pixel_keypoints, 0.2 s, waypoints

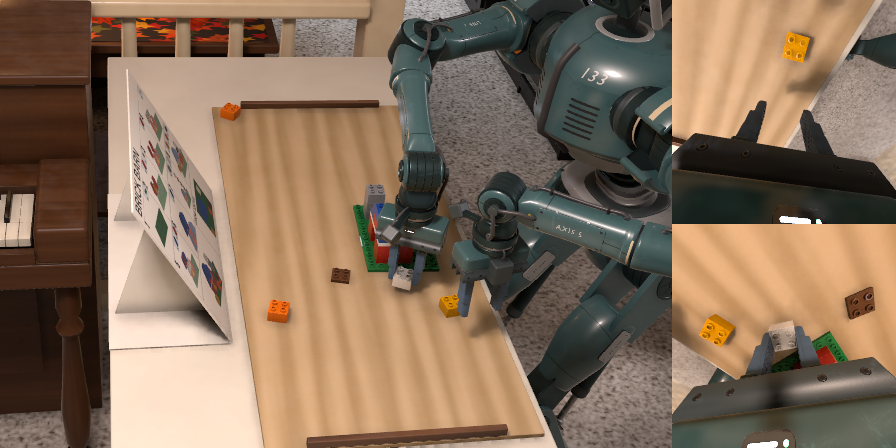R 117 85 1850, -9 81 58, -95 -25 19, 30. L 229 128 1730, -8 80 59, 93 -15 33, 48. Base. Camera 1189, 9 -80 -59

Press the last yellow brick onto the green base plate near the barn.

R579447487575537489564532486 L651519503 B500500500
